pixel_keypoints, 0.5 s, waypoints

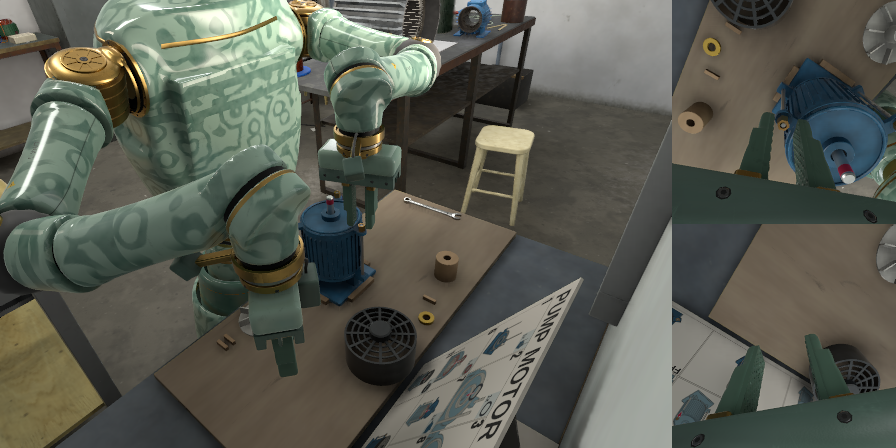R -58 145 492, 5 81 59, -17 -57 80, 39. L 39 -9 663, 5 81 58, -93 -17 31, 19. Base. Camera 553, -5 -81 -58

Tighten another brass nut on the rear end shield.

R435571500 L490363491483470486508470498 B500500500
